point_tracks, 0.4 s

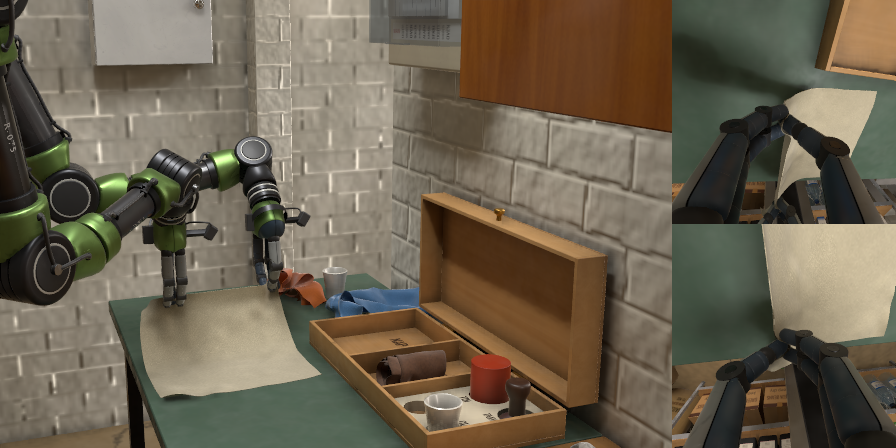R -291 131 1571, 2 99 17, 35 15 -92, 0, tips 0 -5 145, 12 4 147, -12 4 147. L -121 110 1647, 4 99 13, 39 10 -92, 0, tips 0 4 146, 12 -4 147, -12 -4 147. Base. Camera 586, 0 -97 -23
0: (168.0, 230.1, 1.551)
1: (170.8, 295.1, 1.581)
2: (172.8, 297.7, 1.562)
3: (0.000, -0.005, 0.145)
4: (0.012, 0.004, 0.147)
5: (-0.012, 0.004, 0.147)
10: (266.7, 217.9, 1.632)
11: (271.7, 282.5, 1.638)
12: (268.3, 280.8, 1.657)
13: (0.000, 0.004, 0.146)
14: (0.012, -0.004, 0.147)
15: (-0.012, -0.004, 0.147)
base: (0.000, 0.000, 0.000)

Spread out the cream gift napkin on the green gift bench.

0: (166.4, 236.3, 1.597)
1: (170.1, 301.2, 1.615)
2: (172.2, 302.6, 1.596)
3: (0.000, 0.020, 0.131)
4: (0.012, -0.015, 0.137)
5: (-0.012, -0.016, 0.137)
10: (260.9, 226.0, 1.687)
11: (269.7, 288.3, 1.669)
12: (266.6, 288.7, 1.687)
13: (0.000, -0.021, 0.131)
14: (0.012, 0.017, 0.136)
15: (-0.012, 0.016, 0.137)
